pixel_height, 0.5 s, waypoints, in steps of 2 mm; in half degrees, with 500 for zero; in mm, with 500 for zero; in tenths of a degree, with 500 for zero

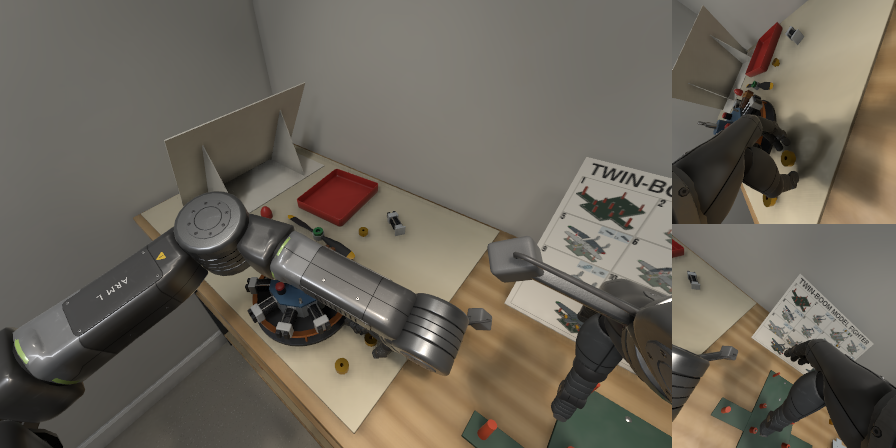R 222 324 131, 0 100 0, 67 0 74, 96, tips 15 -12 123, 21 106 124, 4 106 125, -13 107 122, -28 104 102. L 24 530 262, -23 97 -7, 26 0 -97, 40, tips 15 -20 124, 24 -74 125, 6 -74 125, -10 -40 65, -21 -40 58. Base. Camera 1398, -5 68 73, 100 8 0

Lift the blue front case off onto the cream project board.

R579357537 L371330446500500500501t500500500i500500500m500500500r500500501l500501502 B500500500
